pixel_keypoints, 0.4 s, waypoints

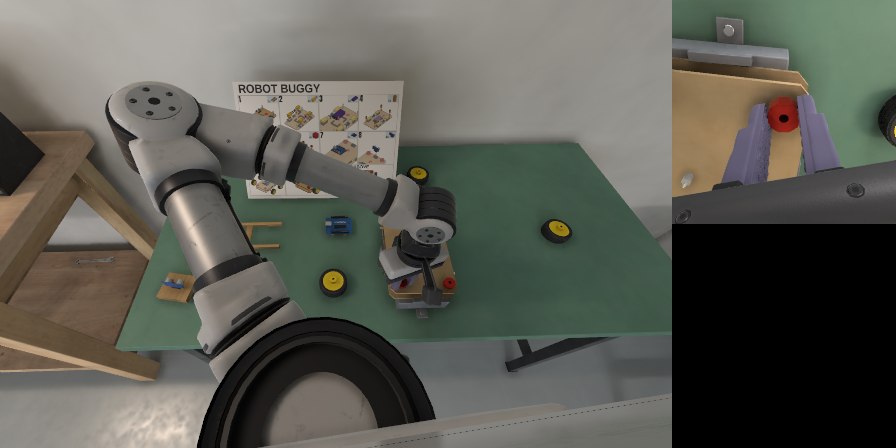R 136 118 592, 0 58 81, -94 28 -20, 21. Base. Head -7 54. Camera 634, 0 -58 -81

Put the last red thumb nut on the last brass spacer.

R576540502570590486557578517 B500500500
